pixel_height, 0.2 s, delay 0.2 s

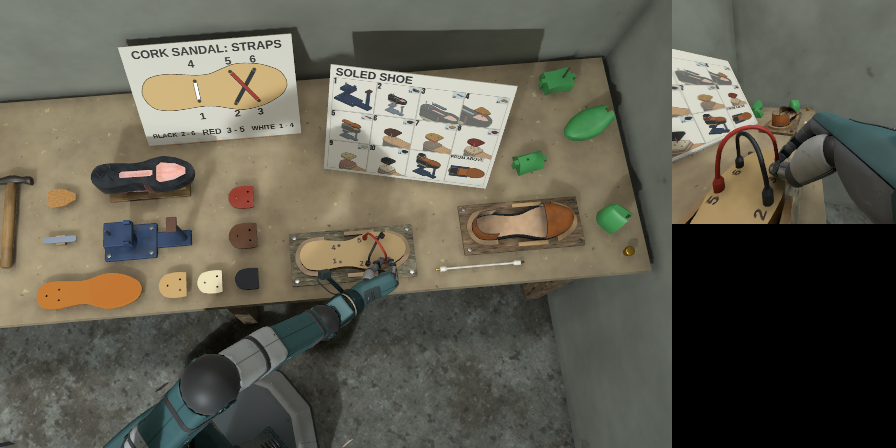R 120 1426 320, 20 67 71, 96 -28 -1, 0, tips 17 39 124, 17 55 125, 7 44 63. Base. Camera 1482, 0 96 28, 100 0 0

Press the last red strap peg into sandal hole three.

R384263045499499497500t501528487i505472486m500500501 B500500500
